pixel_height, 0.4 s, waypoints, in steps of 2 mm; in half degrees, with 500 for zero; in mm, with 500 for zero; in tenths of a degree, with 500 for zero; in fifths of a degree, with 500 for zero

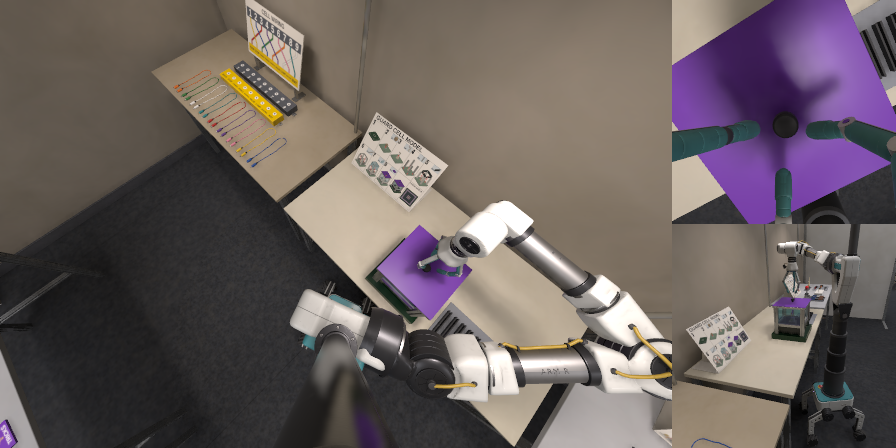R 316 798 167, 0 100 -1, -27 -1 -96, 46, tips 0 -31 199, 24 15 199, -25 14 199. Base. Head 24 69. Camera 1991, 0 93 36, 100 1 0

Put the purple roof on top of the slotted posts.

R439258630499500500503t500500500i503501500m498502500 B500500500
